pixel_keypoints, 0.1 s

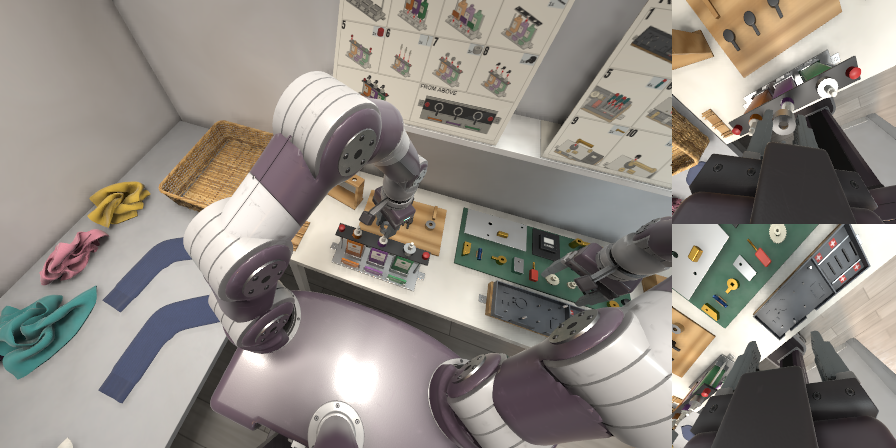R 524 140 619, 0 50 86, 59 70 -40, 74. L 131 7 706, 0 51 86, 49 75 -44, 32. Base. Camera 820, 0 -51 -86

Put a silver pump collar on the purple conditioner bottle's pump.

R773561500 L557467500555514505543499495 B500500500
